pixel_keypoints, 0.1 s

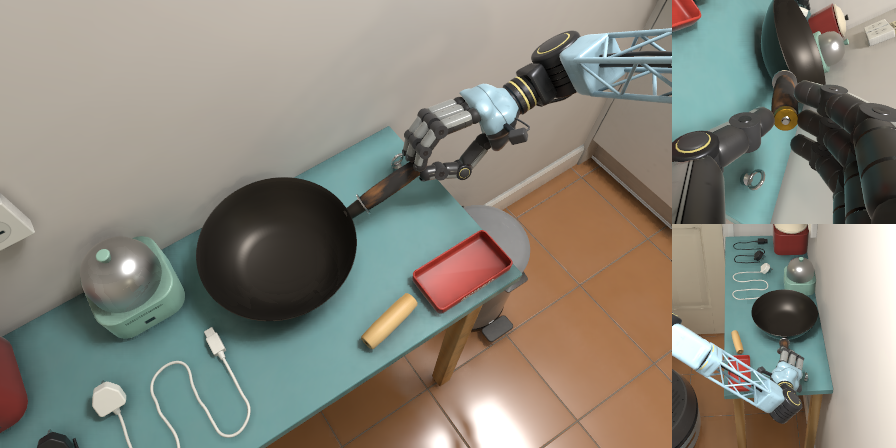R 153 -108 942, -81 57 14, -54 -65 -52, 22, tips 0 -22 175, 30 18 178, 0 23 179, -30 19 177. Base. Camera 894, -7 -50 -86

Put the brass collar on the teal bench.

R647343497592412493585396502t500503499i500499500m500493499r500499500 B500500500
